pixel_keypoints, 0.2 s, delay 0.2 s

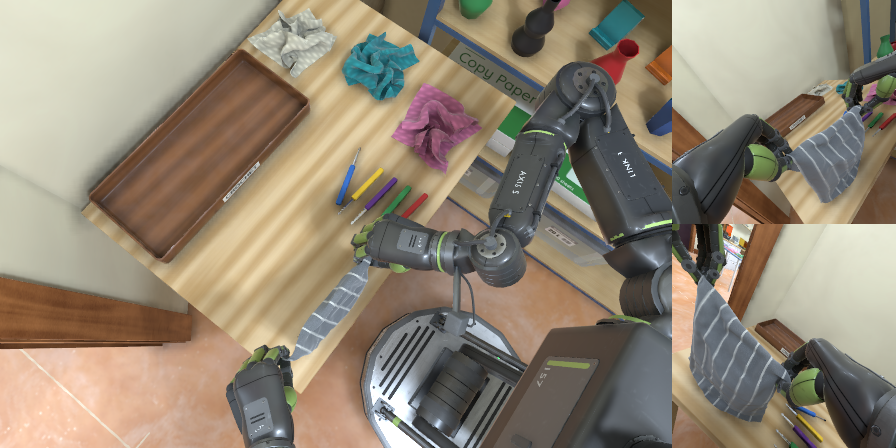R 53 60 764, -35 24 90, -87 -43 -22, 0, tips 15 44 122, 21 57 125, 4 54 124, -13 52 122, -27 53 109. L -77 201 671, 9 -15 98, 44 89 9, 0, tips 15 -43 123, 20 -55 125, 5 -49 124, -13 -47 122, -28 -50 109. Base. Camera 933, 1 -25 -97

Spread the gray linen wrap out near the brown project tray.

R558532538532557533520548532t501508497i500492497m500499500r500500500l500501500 L424756547447705539441688539t502489496i500507498m499502499r500499500l500500500 B500500500
